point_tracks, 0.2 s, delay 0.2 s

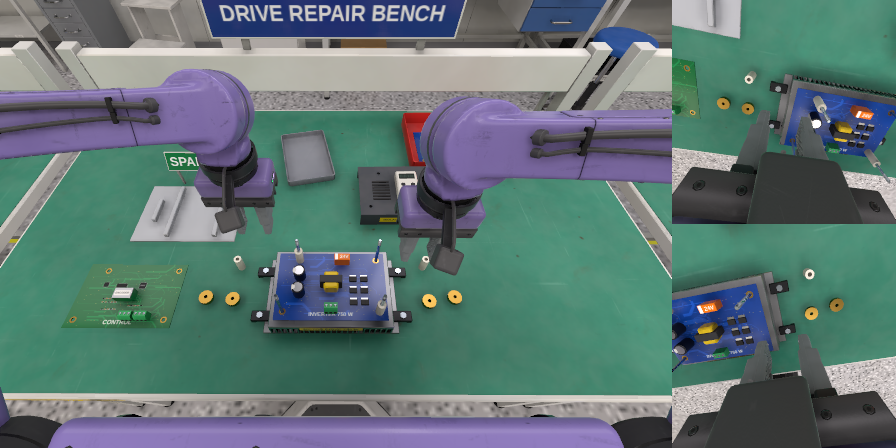R 126 40 461, -1 57 82, 100 1 1, 32. L -131 -1 490, 1 56 83, 100 0 -1, 32. Base. Head 0 56. Camera 572, 0 -57 -82
0: (441.5, 199.4, 0.362)
1: (400.9, 249.0, 0.461)
2: (434.9, 249.2, 0.461)
10: (232.8, 169.9, 0.391)
11: (269.9, 222.3, 0.490)
12: (237.9, 222.3, 0.490)
base: (0.000, 0.000, 0.000)
head: (0.000, 0.969)

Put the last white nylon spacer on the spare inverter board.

0: (454.2, 201.4, 0.452)
1: (418.5, 242.5, 0.551)
2: (447.1, 242.7, 0.551)
10: (203.3, 201.9, 0.454)
11: (241.1, 243.0, 0.553)
12: (212.6, 242.9, 0.553)
head: (-0.001, 0.969)
